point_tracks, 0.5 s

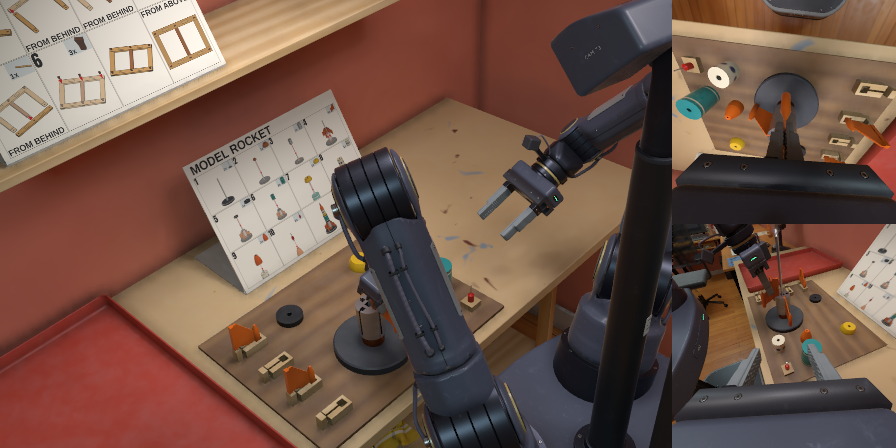R 304 -3 1558, -72 69 7, -43 -52 74, 66. L 86 146 1483, -7 61 79, -70 53 -47, 2. Base. Camera 1167, -8 -79 -61
0: (541.3, 177.7, 1.549)
1: (508.2, 233.7, 1.526)
2: (482.2, 210.1, 1.590)
10: (390.4, 265.8, 1.388)
11: (378.3, 307.0, 1.478)
12: (386.6, 299.9, 1.488)
base: (0.000, 0.000, 0.000)

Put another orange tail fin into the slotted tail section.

0: (541.6, 177.6, 1.549)
1: (508.5, 233.6, 1.526)
2: (482.4, 210.0, 1.589)
10: (397.0, 267.4, 1.391)
11: (381.0, 307.7, 1.480)
12: (388.5, 301.6, 1.490)
